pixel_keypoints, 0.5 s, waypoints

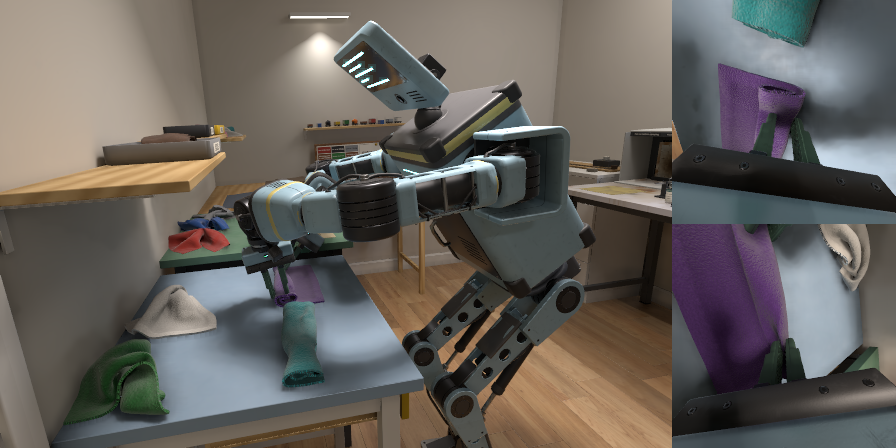R -145 110 1073, -54 83 -13, -78 -55 -30, 7. L -135 158 927, 19 90 38, -96 26 -13, 22. Base. Camera 1162, -5 -97 -25

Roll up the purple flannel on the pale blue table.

R471504500450561499444555501 L431531502439600502450596500 B500500500
